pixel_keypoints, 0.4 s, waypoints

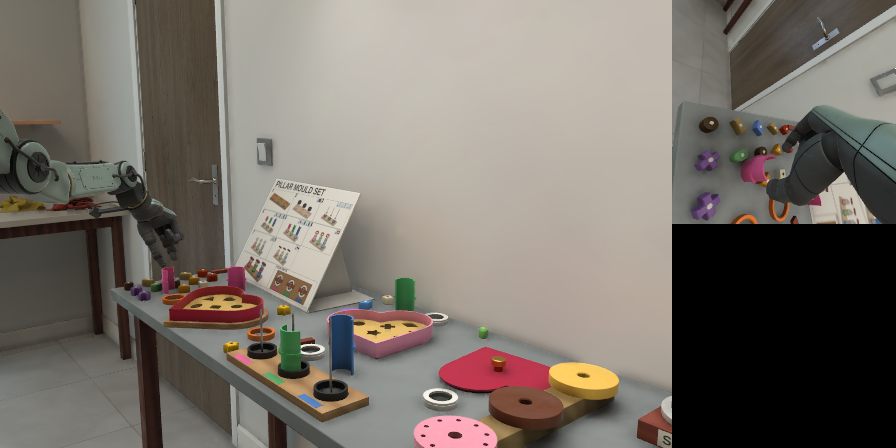R -444 88 1640, 34 93 12, 13 -18 98, 33, tips 19 20 149, 20 93 151, 8 52 90, -13 48 80. Base. Camera 1262, -1 -98 -17

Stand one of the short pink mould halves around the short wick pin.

R315503503329569505335563500t500500500i500500500m500500500r500500499 B500500500
